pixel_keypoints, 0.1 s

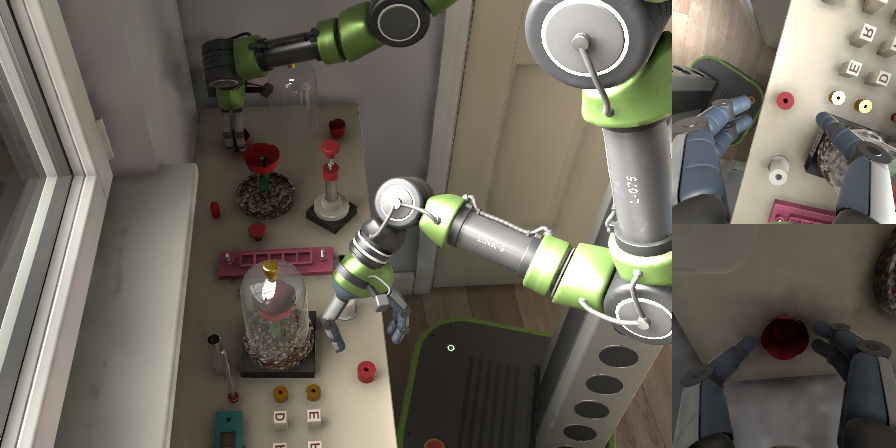R -209 -191 1554, 1 69 73, 5 73 -68, 61, tips 0 -40 145, 12 38 147, -12 38 147. L 49 175 1144, 8 86 50, -97 19 -17, 71, tips 0 45 145, 12 -44 147, -12 -44 147. Base. Camera 1795, -1 -67 -74

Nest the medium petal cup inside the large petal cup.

R394295501402348499400382502t500502500i500498500m500498500 L525571500501676500560657500t500500500i500500500m500500500 B500500500
